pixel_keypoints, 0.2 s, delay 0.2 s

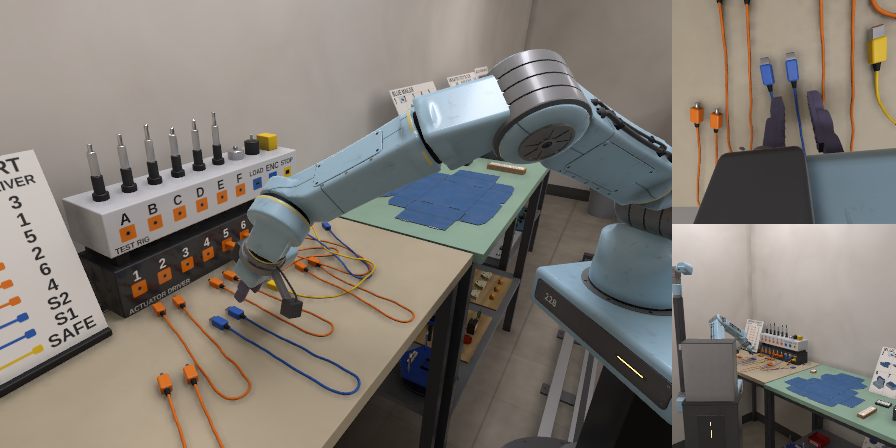R -152 113 707, -43 67 60, 55 -33 76, 24. Base. Camera 1325, 1 -91 -41

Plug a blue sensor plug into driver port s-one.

R422559543390632540409614538 B500500500
